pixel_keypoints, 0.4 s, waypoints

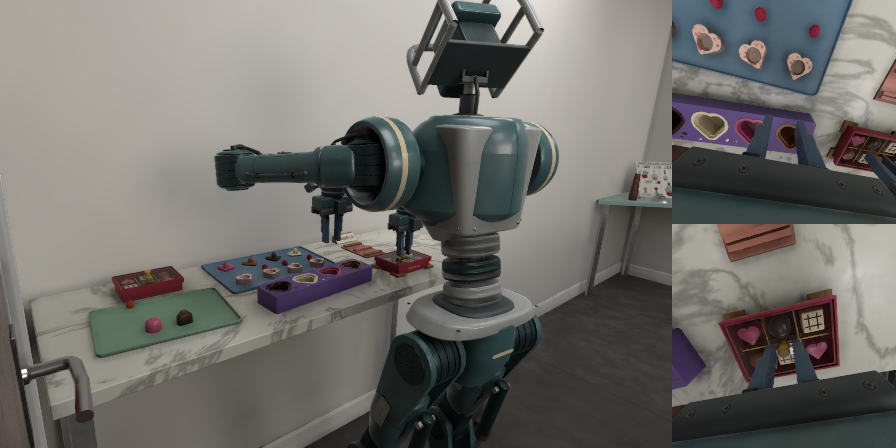R 209 84 1283, -4 97 25, 78 -13 61, 24. L -13 38 1178, -3 97 25, 78 -14 61, 31. Base. Camera 1331, 3 -97 -25

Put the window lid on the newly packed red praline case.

R573458494565517494575514494 L496456500 B500500500
